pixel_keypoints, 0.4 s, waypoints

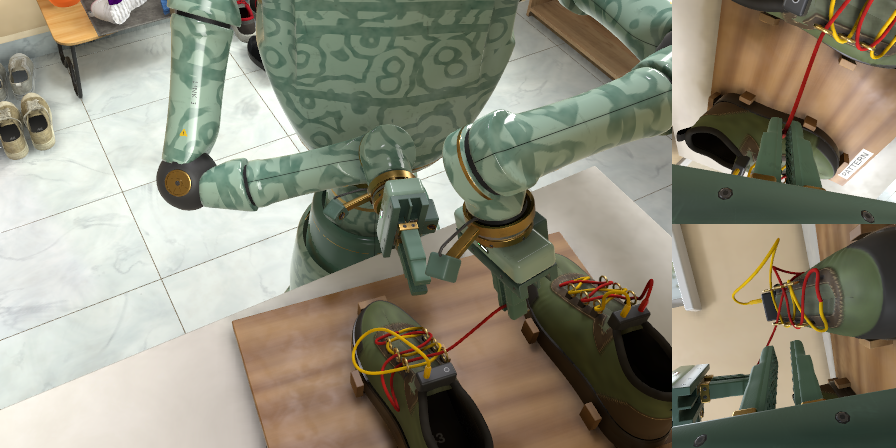R 103 70 888, 18 80 -57, -6 59 80, 14. L 198 89 803, 25 72 65, -43 -51 74, 6. Base. Camera 862, 1 -66 -75

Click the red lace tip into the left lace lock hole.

R448496490503579506502601507 L717432523727538517737552522 B500500500
